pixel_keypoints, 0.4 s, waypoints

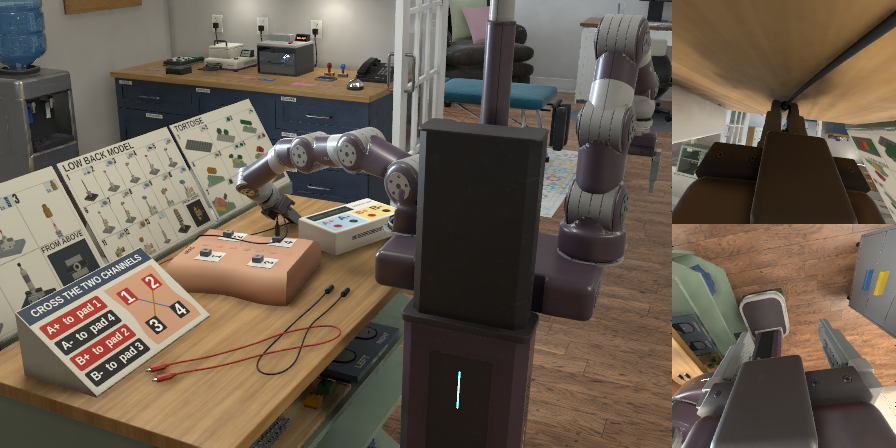R 666 -93 1814, 0 94 35, 92 14 -37, 94. L -122 -18 2283, 50 43 75, -74 -25 63, 12. Base. Camera 1600, 0 -94 -35

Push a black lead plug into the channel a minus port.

R795362500 L439429483460460481465461484 B500500500
